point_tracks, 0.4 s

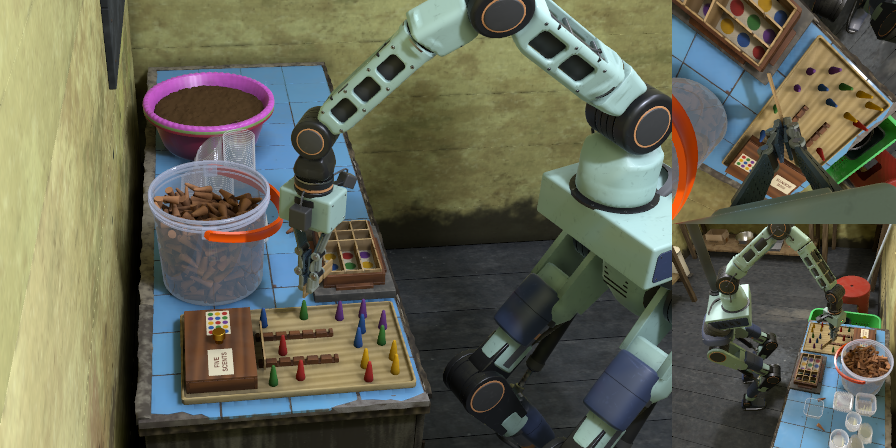R -46 95 1703, -6 85 53, 88 29 -38, 2. Base. Camera 1109, 3 -84 -54
0: (311.0, 219.0, 1.640)
1: (302.3, 276.7, 1.708)
2: (313.5, 280.8, 1.699)
base: (0.000, 0.000, 0.000)

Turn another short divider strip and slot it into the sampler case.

0: (325.0, 192.8, 1.712)
1: (317.5, 248.0, 1.783)
2: (323.8, 253.6, 1.769)
